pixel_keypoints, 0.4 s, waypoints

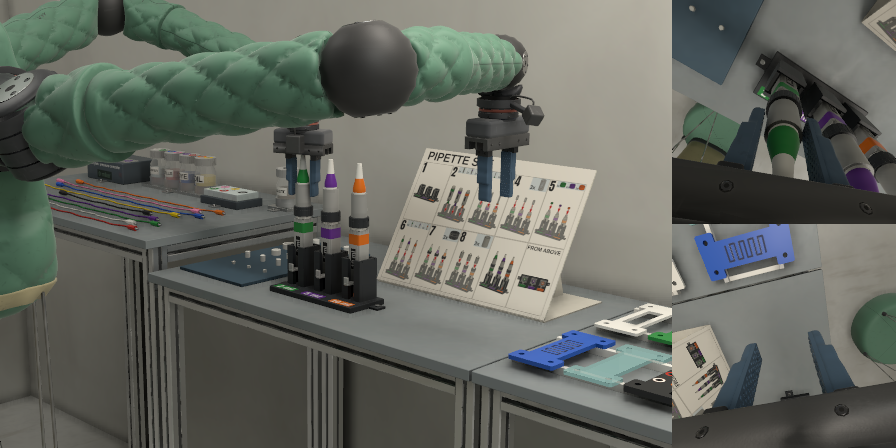R 259 -52 1805, 0 98 21, -71 15 -69, 46. L -65 -69 2218, 0 98 21, 90 9 -43, 37. Camera 591, 0 -98 -20

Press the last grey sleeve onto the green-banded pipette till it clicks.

R660341500 L466356500480447499453443500
